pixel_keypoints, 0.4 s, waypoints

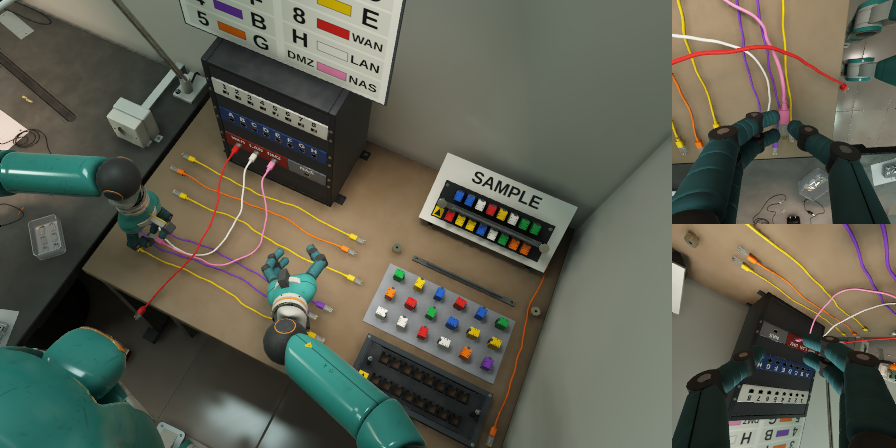R -77 60 1071, 1 -54 84, -95 27 18, 42, tips 0 -30 146, 12 28 147, -12 29 147. L -378 25 1146, -5 43 90, -54 75 -39, 7, tips 0 12 146, 12 -12 147, -12 -11 147. Base. Camera 1171, 3 -43 -90

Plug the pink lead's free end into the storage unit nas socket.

R430601540438518515418538523t500500500i500500500m500500500 L337442477345489482354482477t500490496i500509497m500508497 B500500500
